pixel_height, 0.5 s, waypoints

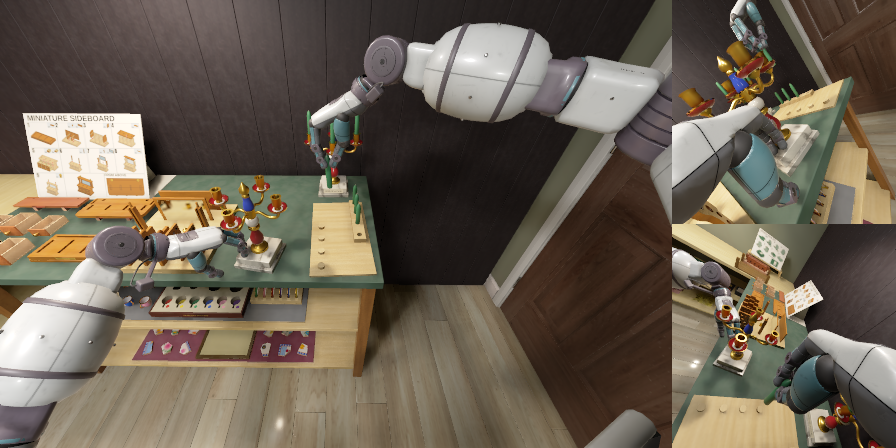R -17 285 606, -3 100 1, -94 -3 34, 0, tips 22 48 153, 34 67 155, 9 67 154. L -296 526 475, 25 93 26, -68 36 -63, 61, tips 22 -17 153, 30 -99 154, 6 -99 154. Base. Head -24 40. Camera 569, 0 63 77, 100 0 0

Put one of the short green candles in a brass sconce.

R303146318500457500500t501513495i498493498m499493497 L231265026495501502485t500501500i500500500m501510501 B500500500
